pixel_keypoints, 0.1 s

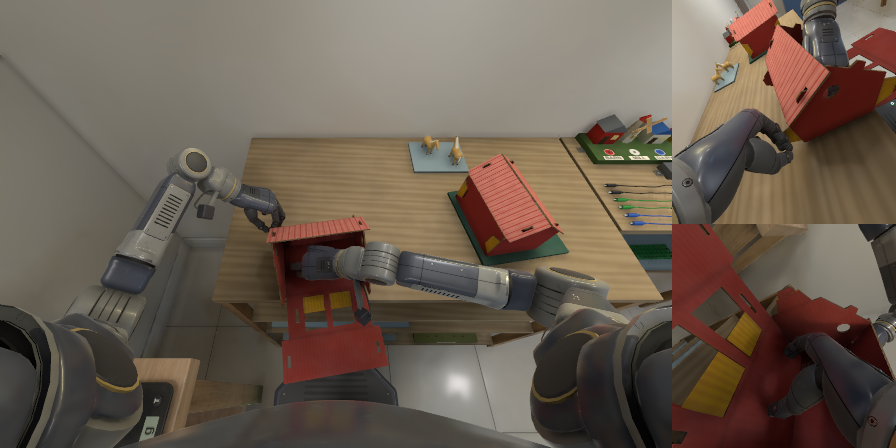R -44 116 687, -5 14 99, -100 0 -6, 80, tips 9 0 124, 19 95 125, 6 95 125, -10 41 64, -21 39 59. L -176 11 698, 2 65 76, -98 17 -12, 0, tips 15 -41 124, 21 -51 123, 7 -60 125, -10 -40 66, -22 -39 59. Base. Head 0 58. Camera 1509, 0 -53 -85

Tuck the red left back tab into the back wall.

R482570533505567524464568531t507500500i504500501m500500500l500500500 L425454503432506503440504503t501499500i500505499m500500500r500500499l500500500 B500500500 E500500
